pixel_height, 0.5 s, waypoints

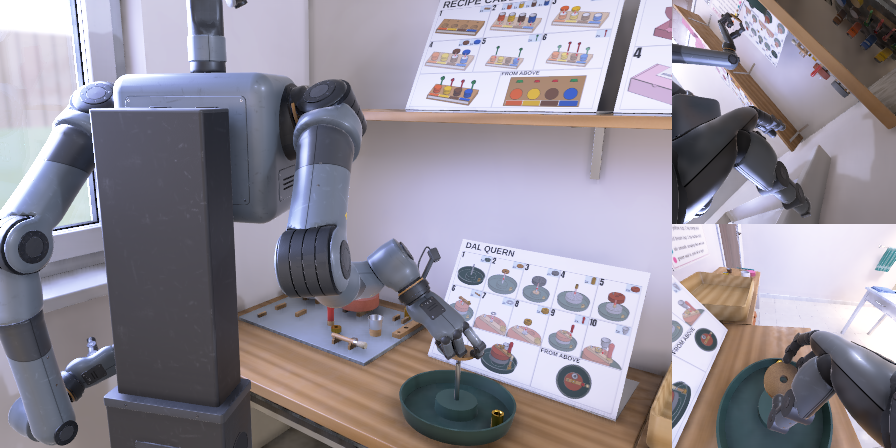R 241 482 973, 37 90 25, 46 6 -89, 30, tips 17 15 110, 27 78 110, 6 45 64, -14 43 57. L -469 500 1087, -11 -32 94, -97 22 -4, 96, tips 17 13 122, 29 -106 123, 6 -107 125, -18 -107 121. Base. Camera 614, 0 23 97, 100 0 0

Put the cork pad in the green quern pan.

R457353127499500504485t501508499i500493498m500500500r500500500 L117335114i500500500m500500500 B500500500
